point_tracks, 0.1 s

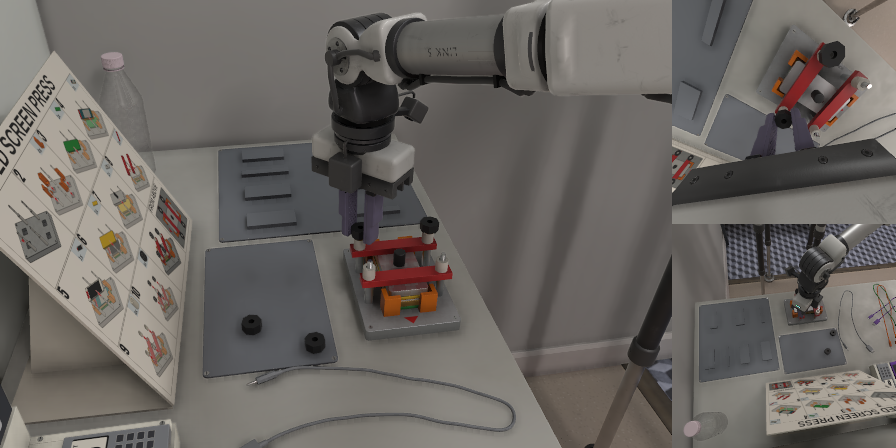R 30 6 758, 0 82 57, 82 32 -47, 21. Base. Camera 1268, 0 -82 -57
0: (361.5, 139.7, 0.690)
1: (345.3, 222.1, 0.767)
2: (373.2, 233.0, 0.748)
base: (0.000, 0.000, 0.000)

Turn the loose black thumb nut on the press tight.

0: (360.9, 139.5, 0.690)
1: (352.5, 220.8, 0.770)
2: (364.6, 233.8, 0.747)
